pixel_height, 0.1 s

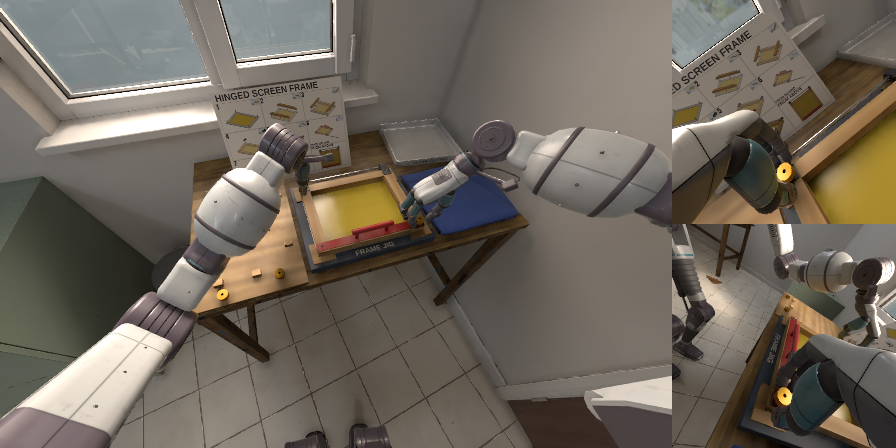R 243 560 437, 0 100 0, -99 0 -16, 33, tips 21 32 154, 34 85 155, 9 85 155. L -105 562 573, 1 100 0, 14 0 -99, 34, tips 22 -31 153, 34 -85 155, 9 -85 155. Base. Head -8 54. Camera 641, 0 80 59, 100 0 0

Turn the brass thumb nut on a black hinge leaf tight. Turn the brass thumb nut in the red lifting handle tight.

R420216081499444500488t500506500i499493500m501495500 L303183078499445501490t500495500i500506500m500505500 B500500500 E500500
